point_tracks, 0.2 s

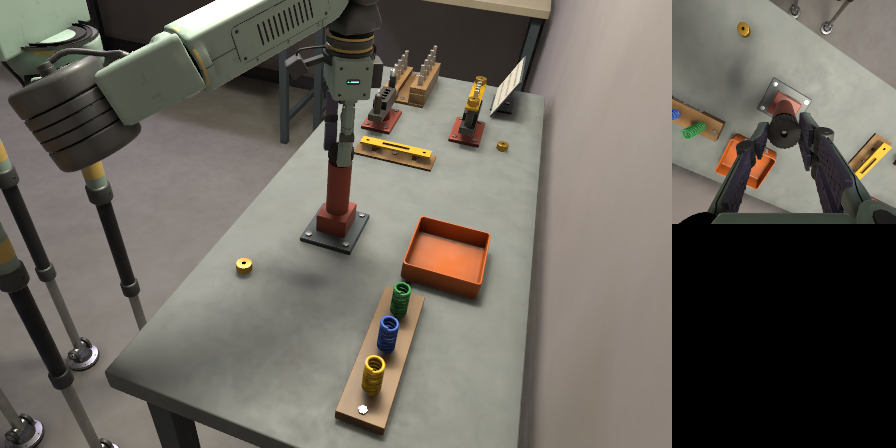R 8 -118 754, -6 78 62, -17 -62 76, 38. Base. Camera 1394, 5 -78 -63
0: (346.3, 69.2, 0.679)
1: (343.7, 155.4, 0.732)
2: (337.1, 136.5, 0.776)
base: (0.000, 0.000, 0.000)

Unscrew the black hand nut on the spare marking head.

0: (346.5, 66.0, 0.676)
1: (343.9, 151.3, 0.732)
2: (338.5, 135.4, 0.769)
